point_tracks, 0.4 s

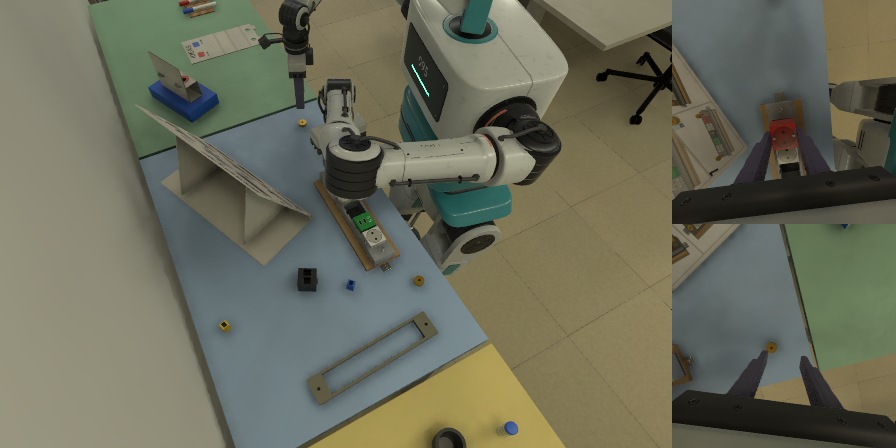R -109 -388 1253, -1 53 85, -5 -84 53, 59. L 5 -141 1098, 0 53 85, 89 -39 24, 44. Base. Camera 947, 1 -53 -85
0: (296.5, 61.9, 1.151)
1: (299.4, 104.9, 1.232)
2: (299.2, 87.4, 1.273)
10: (337.4, 138.6, 0.996)
11: (347.5, 166.0, 1.105)
12: (326.3, 174.4, 1.090)
base: (0.000, 0.000, 0.000)

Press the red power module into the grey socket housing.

0: (296.5, 61.9, 1.151)
1: (299.4, 104.9, 1.232)
2: (299.2, 87.4, 1.274)
10: (337.4, 140.6, 0.999)
11: (345.9, 168.4, 1.107)
12: (328.0, 175.4, 1.094)
